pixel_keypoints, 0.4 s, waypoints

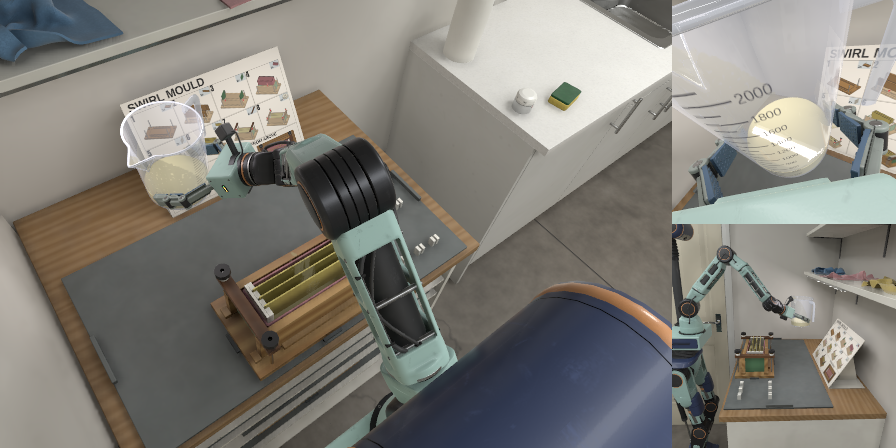R -329 -102 1010, -89 1 45, 28 -77 57, 128. Base. Camera 1052, 8 -57 -82

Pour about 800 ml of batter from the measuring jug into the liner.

R433405532375459522390385517 B500500500
